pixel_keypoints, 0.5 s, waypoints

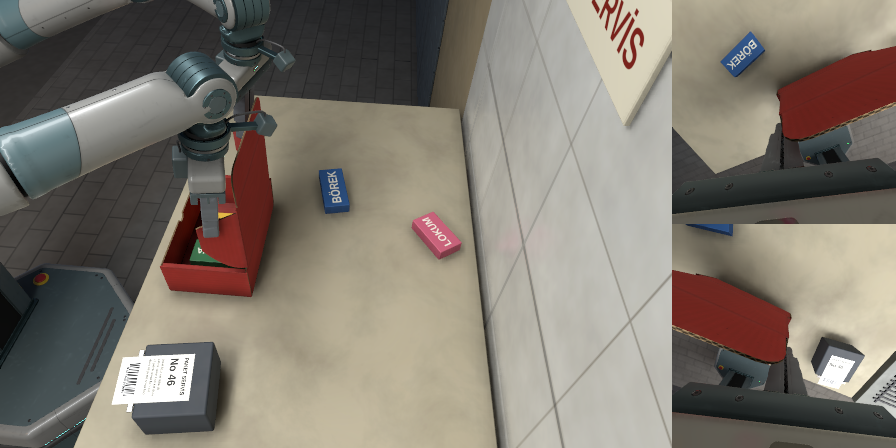R -203 5 806, -14 67 73, 20 74 -64, 2. L -179 -182 969, -13 62 78, -37 69 -61, 2. Base. Camera 815, 1 -66 -75

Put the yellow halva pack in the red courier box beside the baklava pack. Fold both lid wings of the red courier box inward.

R348417518369488522364506518 L385291502395378495399364501
